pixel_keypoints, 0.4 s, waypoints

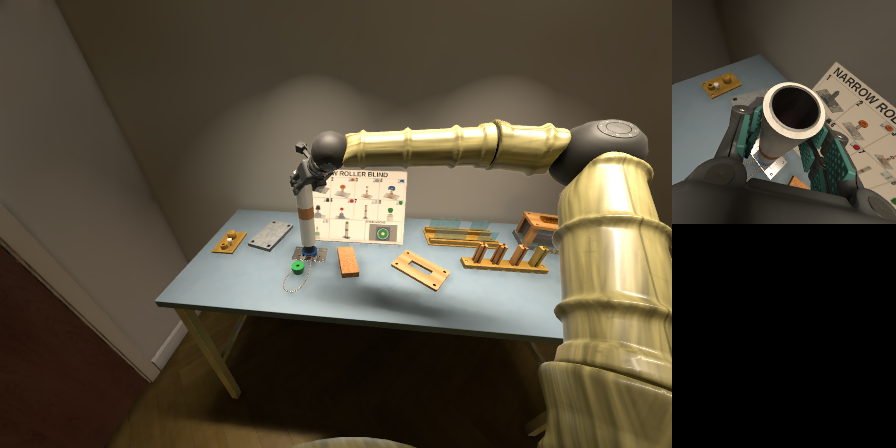R -103 -127 724, -38 17 91, 86 -28 42, 53. Head -11 34. Camera 609, 0 -83 -56

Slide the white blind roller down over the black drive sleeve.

R479424509459447511477442505
